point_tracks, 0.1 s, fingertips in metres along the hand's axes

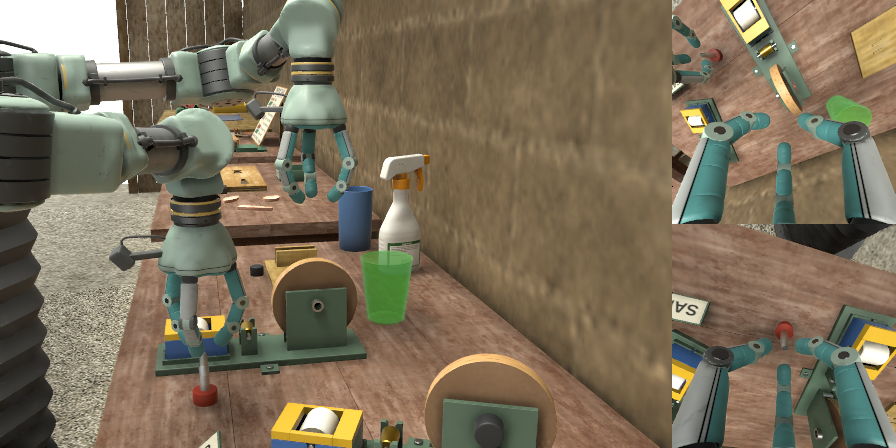R -167 142 859, 0 97 23, 8 -23 97, 30, tips 0 -24 147, 20 12 147, -20 12 147. L -31 -47 978, 1 98 19, -19 -19 96, 38, tips 0 27 147, 23 -14 147, -24 -13 147. Base. Camera 420, 0 -97 -23
0: (196.7, 243.9, 0.831)
1: (195.5, 344.7, 0.834)
2: (206.5, 329.0, 0.883)
3 thumb: (0.000, -0.024, 0.147)
4 index: (0.020, 0.012, 0.147)
5 middle: (-0.020, 0.012, 0.147)
10: (312.2, 104.4, 0.955)
11: (310.2, 187.1, 1.006)
12: (316.9, 192.8, 0.950)
13 thumb: (0.000, 0.027, 0.147)
14 index: (0.023, -0.014, 0.147)
15 middle: (-0.024, -0.013, 0.147)
base: (0.000, 0.000, 0.000)

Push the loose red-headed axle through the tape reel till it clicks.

0: (197.2, 261.2, 0.837)
1: (197.1, 359.6, 0.845)
2: (205.9, 346.3, 0.885)
3 thumb: (0.000, -0.019, 0.147)
4 index: (0.015, 0.009, 0.147)
5 middle: (-0.015, 0.009, 0.147)
10: (312.2, 104.5, 0.956)
11: (310.3, 187.2, 1.006)
12: (316.9, 192.9, 0.951)
